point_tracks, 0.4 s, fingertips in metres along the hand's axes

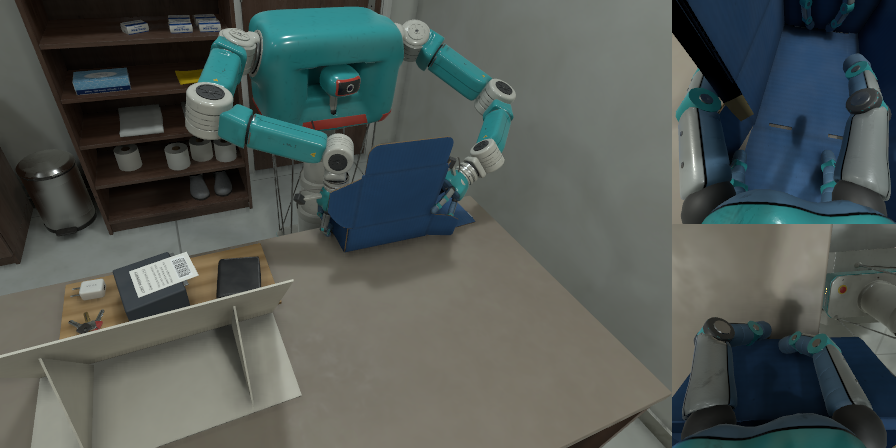R -9 8 1036, -7 75 65, 43 -57 70, 36, tips 0 -25 120, 3 0 118, 0 25 125, -26 0 125. L 232 -41 1072, -77 64 -3, -63 -76 -13, 126, tips 0 73 123, 72 0 123, 0 -73 123, -73 0 123. Base. Camera 1531, 6 -76 -65
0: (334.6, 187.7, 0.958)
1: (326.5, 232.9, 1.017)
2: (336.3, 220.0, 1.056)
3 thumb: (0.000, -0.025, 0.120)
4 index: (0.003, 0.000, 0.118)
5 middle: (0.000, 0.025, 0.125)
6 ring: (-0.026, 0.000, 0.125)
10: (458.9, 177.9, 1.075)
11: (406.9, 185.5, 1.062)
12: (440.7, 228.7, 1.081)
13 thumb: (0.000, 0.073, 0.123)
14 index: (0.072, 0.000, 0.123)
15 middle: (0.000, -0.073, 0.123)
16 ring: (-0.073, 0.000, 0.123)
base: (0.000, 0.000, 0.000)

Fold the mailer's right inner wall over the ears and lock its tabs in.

0: (337.4, 185.5, 0.961)
1: (327.7, 234.7, 1.004)
2: (340.6, 218.5, 1.062)
3 thumb: (0.000, -0.037, 0.123)
4 index: (-0.009, 0.000, 0.109)
5 middle: (0.000, 0.037, 0.127)
6 ring: (-0.037, 0.000, 0.127)
10: (455.7, 182.2, 1.088)
11: (404.2, 189.2, 1.074)
12: (437.5, 232.2, 1.091)
14 index: (0.069, 0.000, 0.125)
15 middle: (0.000, -0.073, 0.122)
16 ring: (-0.086, 0.000, 0.116)
